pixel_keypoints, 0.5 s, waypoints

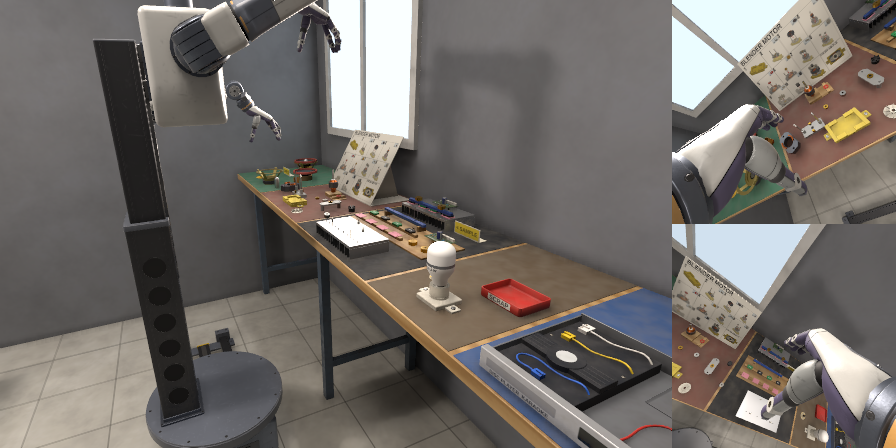R -59 -552 1239, 3 95 32, 91 -15 38, 96, tips 15 -12 123, 21 106 124, 4 106 125, -13 107 122, -28 104 102. L -297 -358 1654, 3 95 32, -91 15 -38, 96, tips 15 12 123, 21 -106 124, 4 -106 125, -13 -107 122, -28 -104 102. Camera 1237, -3 -95 -31

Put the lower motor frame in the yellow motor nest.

R479173500 L426327500418372503439370497i495500500m501561460r502564466l506556491
